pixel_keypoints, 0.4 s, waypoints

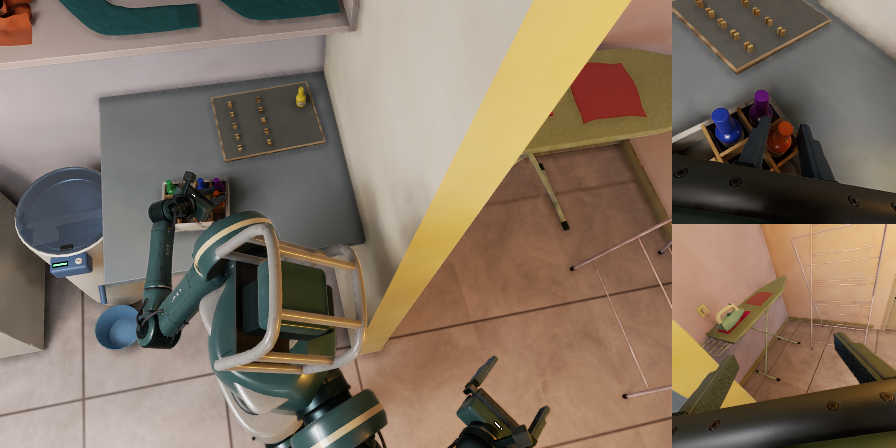R 325 295 934, 63 -46 62, 70 68 -21, 110. L -349 -85 1509, 44 -26 86, 78 59 -22, 32. Base. Camera 1433, 6 -42 -91

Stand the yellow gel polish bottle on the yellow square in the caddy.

R648813500 L354453484 B500500500
